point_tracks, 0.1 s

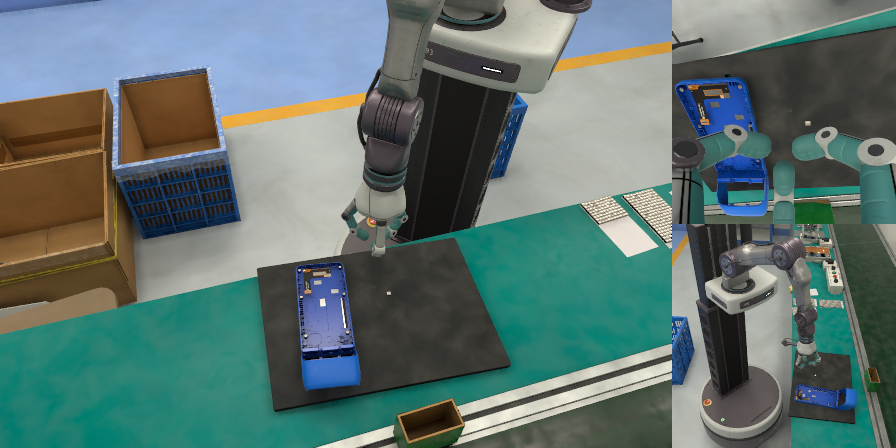R 60 30 822, -6 73 68, 88 36 -32, 16, tips 0 -17 110, 12 7 110, -12 7 110. Camera 1486, 0 -65 -76
0: (381.9, 182.3, 0.741)
1: (362.8, 238.1, 0.828)
2: (383.6, 246.5, 0.817)
3: (0.000, -0.017, 0.110)
4: (0.012, 0.007, 0.110)
5: (-0.012, 0.007, 0.110)

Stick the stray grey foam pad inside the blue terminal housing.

0: (395.4, 210.2, 0.754)
1: (377.3, 264.5, 0.837)
2: (393.6, 271.3, 0.828)
3: (0.000, -0.012, 0.108)
4: (0.007, 0.004, 0.107)
5: (-0.007, 0.004, 0.107)
